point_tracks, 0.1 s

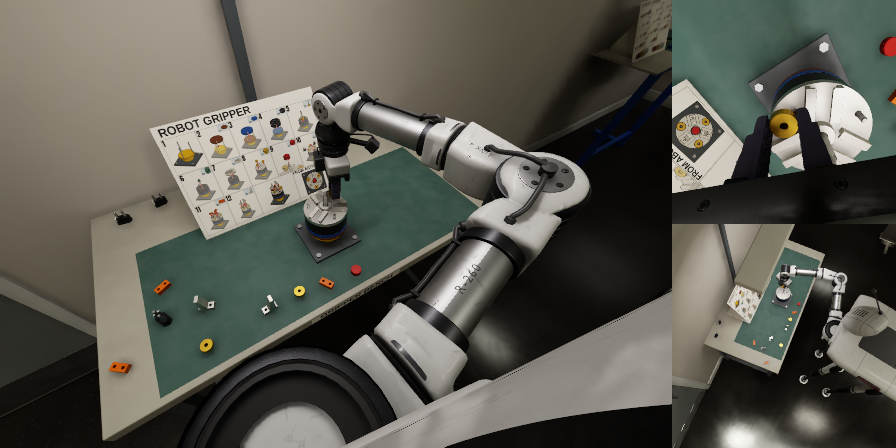R -5 -86 693, 0 63 78, 22 76 -62, 25. Base. Head -21 51. Camera 1472, 0 -63 -78
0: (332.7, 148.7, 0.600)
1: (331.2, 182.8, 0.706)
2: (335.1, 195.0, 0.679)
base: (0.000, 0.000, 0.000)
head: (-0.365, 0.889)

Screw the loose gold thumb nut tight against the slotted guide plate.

0: (332.8, 148.6, 0.598)
1: (334.4, 186.1, 0.697)
2: (331.8, 191.5, 0.685)
